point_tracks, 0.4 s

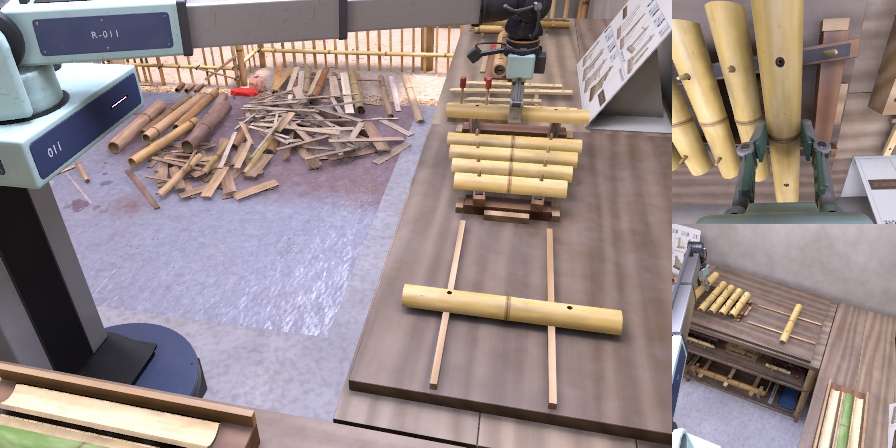R 377 -235 1290, 7 83 56, 26 -56 79, 41. Camera 670, -6 -83 -56
0: (520.4, 55.4, 1.223)
1: (514.0, 117.3, 1.267)
2: (515.0, 105.4, 1.314)

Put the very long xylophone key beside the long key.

0: (519.0, 68.4, 1.238)
1: (512.8, 128.3, 1.285)
2: (513.7, 117.9, 1.325)
